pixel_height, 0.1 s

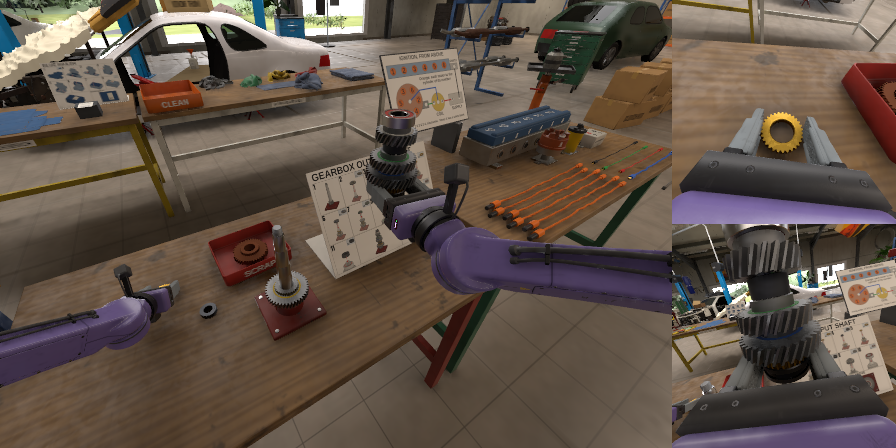R 96 262 453, -36 -2 93, 93 0 36, 57. L -458 598 481, -23 53 82, 96 0 27, 56. Base. Camera 618, 0 62 79, 100 0 0

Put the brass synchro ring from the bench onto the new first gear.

R388180362501500500486 L158284039500500500490 B500500500
